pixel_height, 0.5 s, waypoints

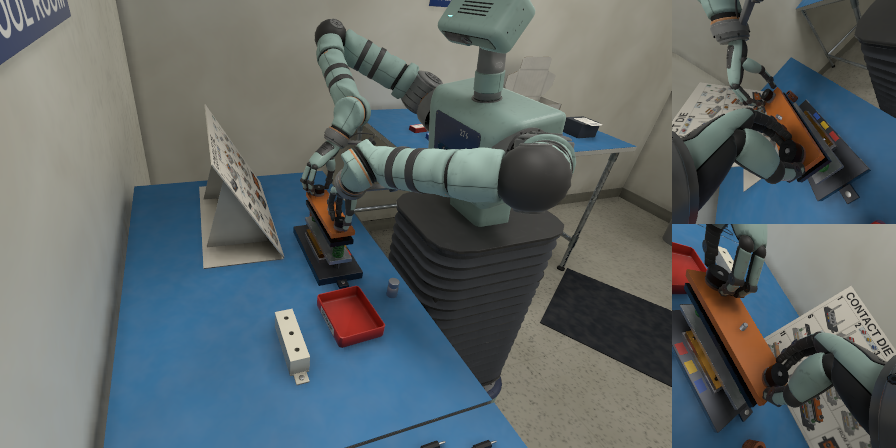R -8 469 913, -1 100 1, -79 0 -62, 36, tips 12 15 105, 20 63 105, 6 63 105. L 46 470 761, 1 100 -1, 41 -1 -91, 34, tips 13 -16 104, 20 -63 105, 5 -63 105. Base. Camera 619, 4 53 85, 100 -7 0

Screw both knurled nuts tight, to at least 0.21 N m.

R318187149500410499499t500500499i500499500m500500500 L340219149500411500501t500500500i501501500m500500500 B500500500
